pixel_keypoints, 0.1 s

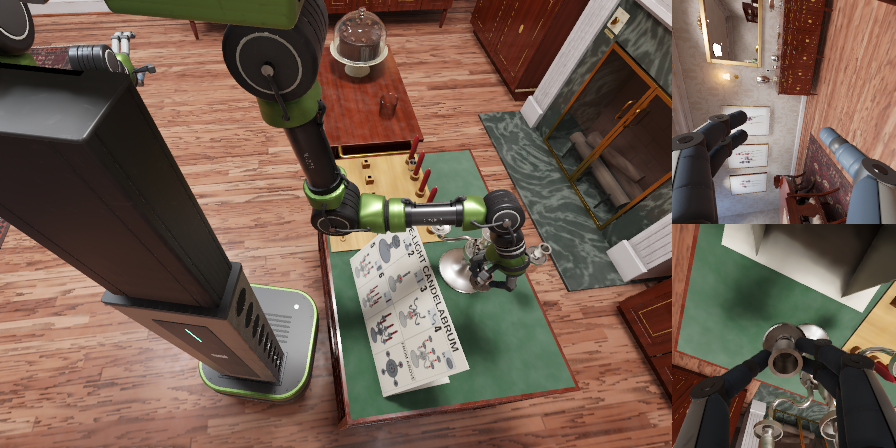R 381 135 869, -2 50 87, -64 -67 37, 24, tips 0 -21 144, 12 21 146, -12 19 146. L -573 -481 975, -13 -73 67, -1 67 74, 80, tips 0 49 146, 12 -48 147, -12 -48 147. Base. Camera 1817, 2 -53 -85

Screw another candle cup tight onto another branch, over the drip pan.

R669547499656581504641573494t500502500i500497499m500497499 L287275500307275503291216497t500500500i500500500m500500500 B500500500
